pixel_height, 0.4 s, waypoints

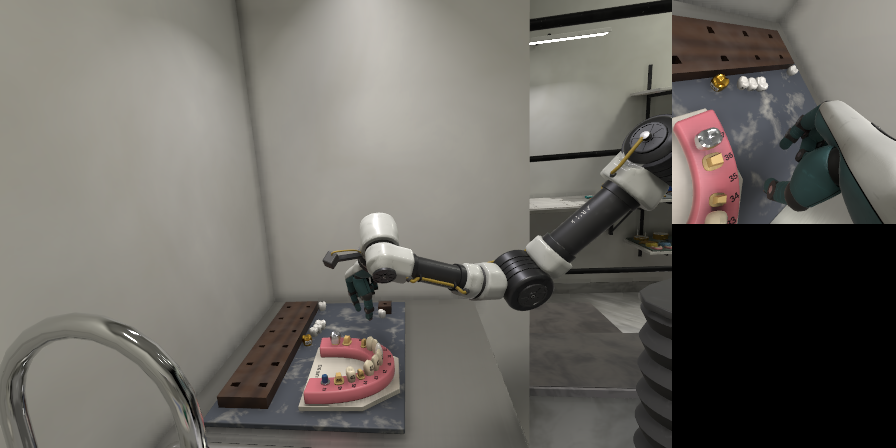R 27 376 863, 8 100 4, -39 -1 92, 23, tips 15 21 125, 15 73 126, 6 43 74, -10 40 66, -21 39 59. Base. Camera 486, -2 19 98, 100 9 0

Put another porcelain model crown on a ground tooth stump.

R377289099503467493499t500501500i500499500m500500500r500500500l500500500 B500500500
